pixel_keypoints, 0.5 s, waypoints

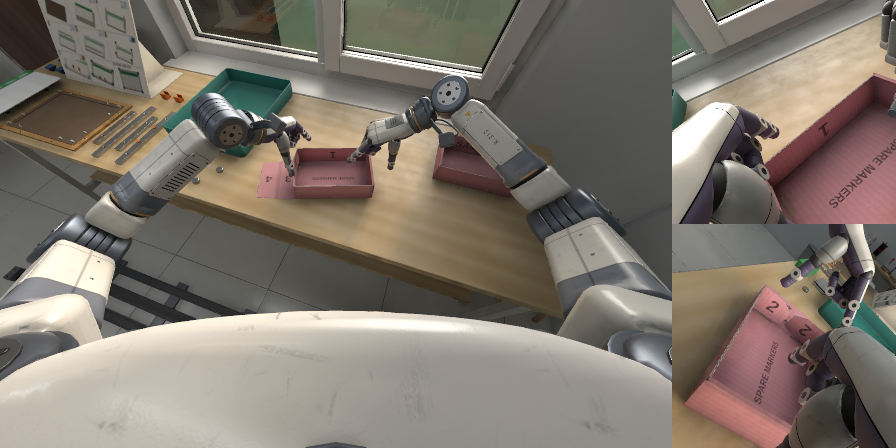R 92 -163 610, -23 49 84, -97 -10 -20, 71, tips 15 -12 123, 15 104 124, 6 44 74, -10 40 66, -22 39 60. L -94 -183 598, 33 45 83, -32 88 -35, 72, tips 15 12 123, 15 -106 124, 6 -43 74, -10 -41 67, -21 -39 62. Base. Head 0 60. Camera 517, 0 -50 -87

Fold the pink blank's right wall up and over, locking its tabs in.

R539342474544409470507395494t500500500i500502500m500500500r500500500l500500500 L431336499450409511463382488t500484502i500525488m500500501r500500500l500499497
